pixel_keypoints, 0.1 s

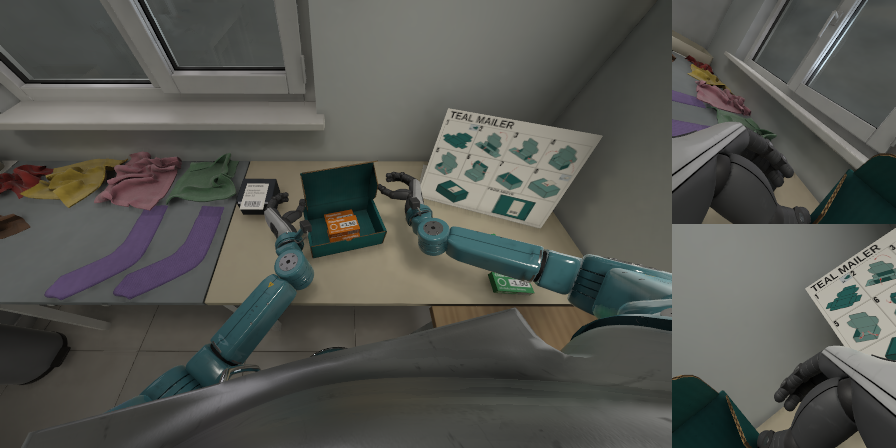R 145 -122 658, -74 -39 55, 65 -64 42, 34, tips 15 23 124, 21 72 125, 4 72 125. L -118 -66 620, 33 -62 71, 94 29 -18, 34, tips 15 -23 124, 21 -72 125, 4 -73 125. Base. Head -13 56. Camera 644, 0 -56 -83

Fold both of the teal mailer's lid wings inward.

R587450518541445500550426509t499497500i500500500m500500500 L429498515468467502449455511t500503500i500500500m500500500 B500500500
